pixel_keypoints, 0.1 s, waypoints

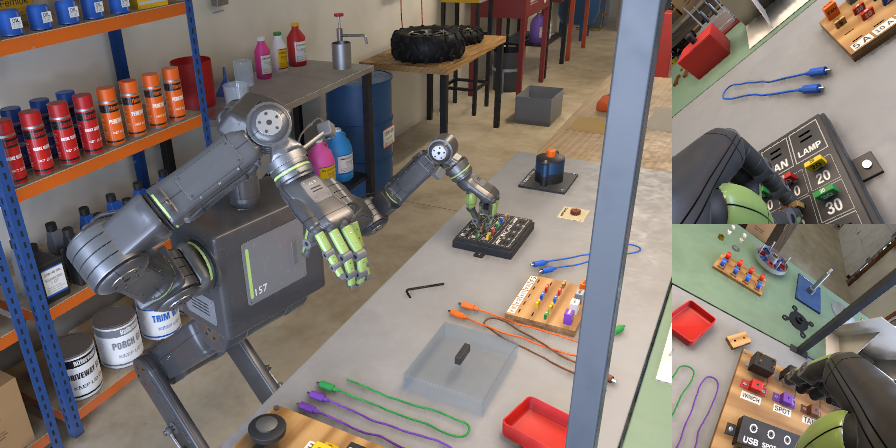R -3 58 1009, 5 90 44, 72 27 -64, 96, tips 15 -12 123, 21 106 124, 4 106 125, -13 107 122, -28 104 102. L 374 4 1712, 9 90 42, -90 -11 42, 0, tips 15 -41 124, 16 -54 125, 7 -45 63, -10 -43 56, -22 -42 51. Base. Camera 1676, -5 -90 -44

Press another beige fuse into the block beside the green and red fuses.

R493445501 L643442504639505504647506504t505469484i507532481m500501501r500500500l500501501 B500500500
